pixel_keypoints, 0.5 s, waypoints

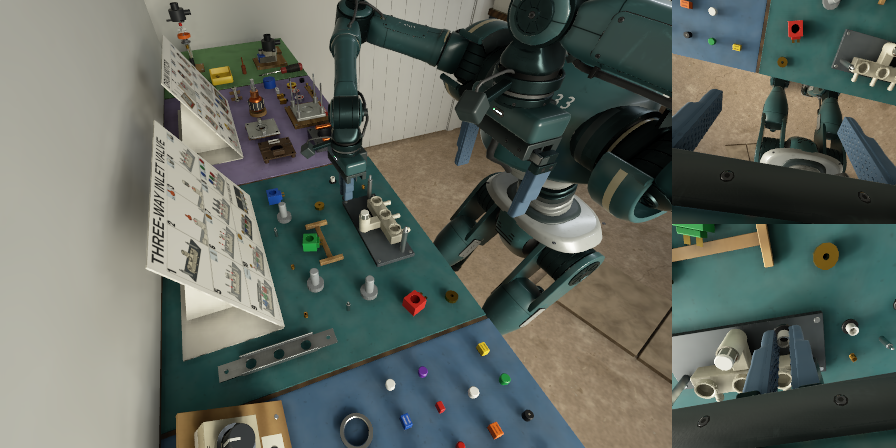R 25 -77 827, 2 70 71, -39 -65 65, 12. L 213 -62 474, 3 70 71, -34 -67 66, 110. Base. Camera 617, -3 -70 -71

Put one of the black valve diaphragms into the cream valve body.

R559401392558473407549466399 L681309500 B500500500
